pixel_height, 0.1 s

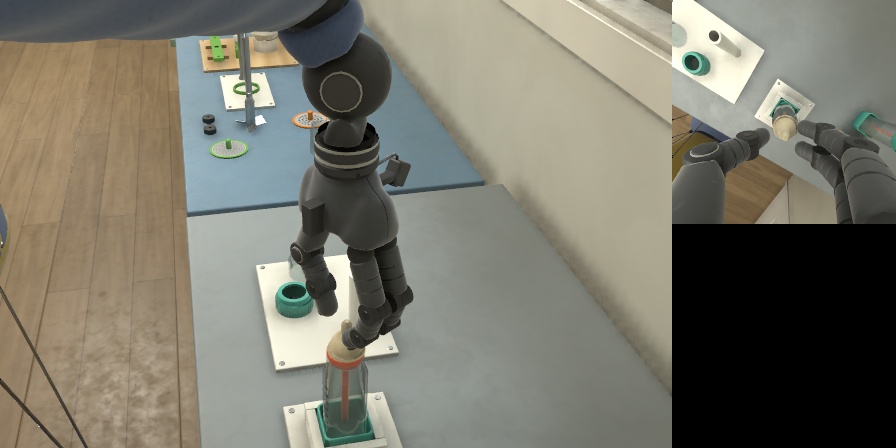R 11 500 595, 0 100 0, 66 0 -75, 33, tips 0 -30 177, 15 26 178, -15 26 178. Camera 699, 0 55 84, 100 0 0

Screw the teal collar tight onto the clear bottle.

R338271234500502500536t500482500i500520500m500521500
